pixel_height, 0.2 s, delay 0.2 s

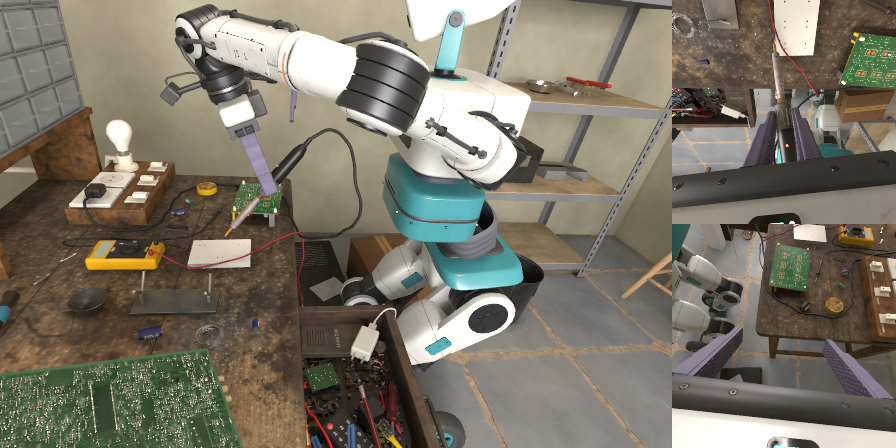R -172 319 1129, 3 79 -61, -100 0 -6, 126. L -98 303 634, 34 94 10, -30 1 96, 24. Base. Camera 486, 5 51 86, 100 -9 0

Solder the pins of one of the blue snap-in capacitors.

R268115168500500500500 L274162184501500500488 B500500500
